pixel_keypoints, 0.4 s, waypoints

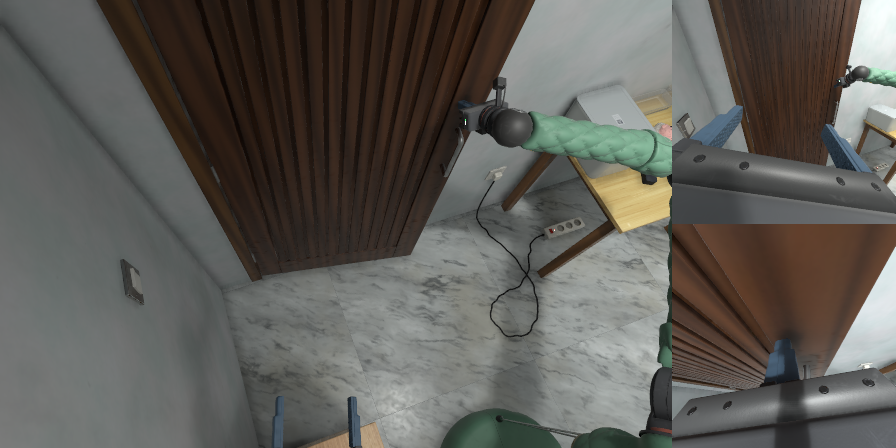R 340 -318 1180, -30 -47 83, 94 -31 16, 0. L -31 294 716, -3 -88 47, 96 11 26, 110. Camera 2193, 1 -41 -91

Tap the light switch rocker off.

R645314522616298519622296519 L480879500518767500440767500
